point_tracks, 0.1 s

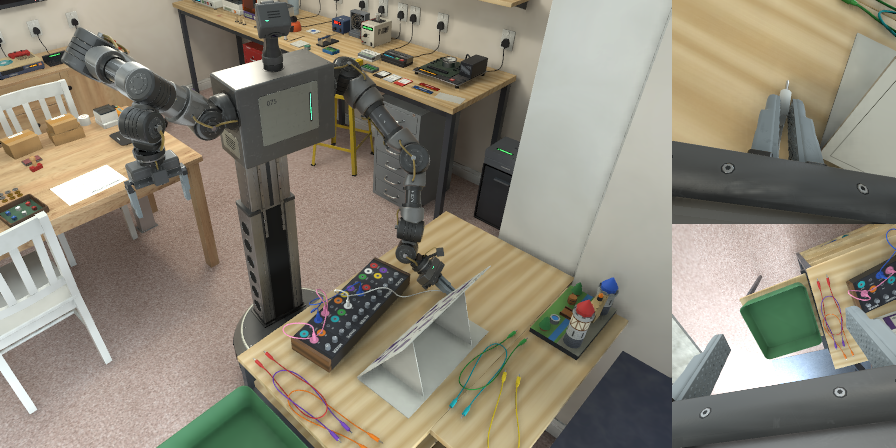R -417 -51 1254, 2 79 62, 81 -38 46, 110. L 394 232 1779, 73 68 5, -47 55 -69, 10. Base. Camera 2115, -2 -79 -62
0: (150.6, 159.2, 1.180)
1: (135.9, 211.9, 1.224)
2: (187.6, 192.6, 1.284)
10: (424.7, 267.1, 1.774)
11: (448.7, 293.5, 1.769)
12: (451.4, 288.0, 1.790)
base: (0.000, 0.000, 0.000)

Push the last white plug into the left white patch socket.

0: (150.3, 159.1, 1.180)
1: (135.6, 211.8, 1.224)
2: (187.2, 192.6, 1.284)
10: (417.9, 260.4, 1.747)
11: (442.6, 286.4, 1.746)
12: (444.5, 282.7, 1.760)
